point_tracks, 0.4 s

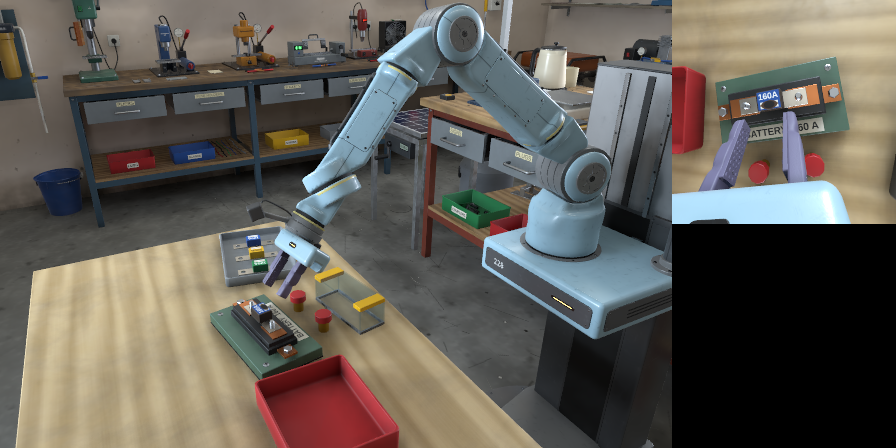R -108 95 891, -53 85 -5, -58 -32 75, 37. Base. Camera 1399, -2 -91 -42
0: (308.5, 218.9, 0.897)
1: (279.5, 285.8, 0.870)
2: (263.0, 272.3, 0.913)
base: (0.000, 0.000, 0.000)

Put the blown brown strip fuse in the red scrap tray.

0: (303.4, 228.0, 0.896)
1: (274.0, 295.1, 0.869)
2: (257.9, 281.1, 0.912)
